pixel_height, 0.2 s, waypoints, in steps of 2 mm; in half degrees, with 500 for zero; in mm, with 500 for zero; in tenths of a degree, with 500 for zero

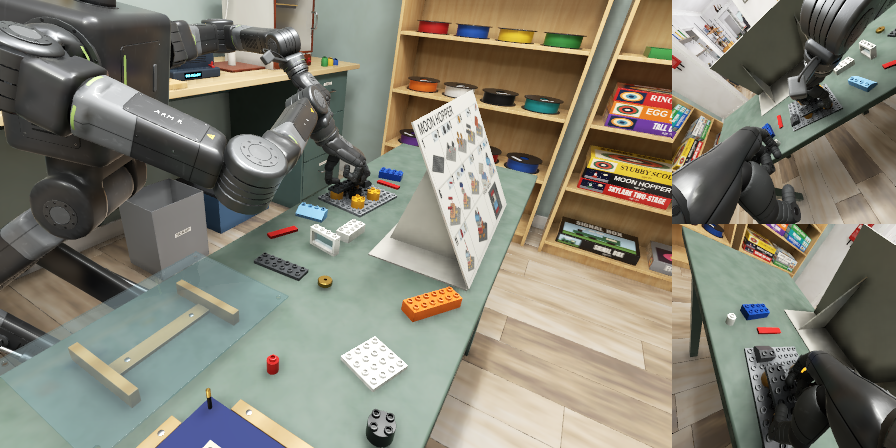R 54 387 888, 0 100 2, 99 0 11, 16, tips 17 25 105, 17 68 106, 6 45 65, -10 42 57, -22 41 52. L -44 291 1062, 0 100 0, -90 0 44, 24, tips 16 -19 106, 16 -74 107, 6 -44 74, -10 -40 66, -22 -39 60. Base. Camera 1173, 4 49 87, 100 -8 0

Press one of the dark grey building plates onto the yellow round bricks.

R345188391499500501497t500501500i500498500m500499501r500500500l501499501 L311125441500500500501t500500500i500500500m500500500l500500500 B500500500
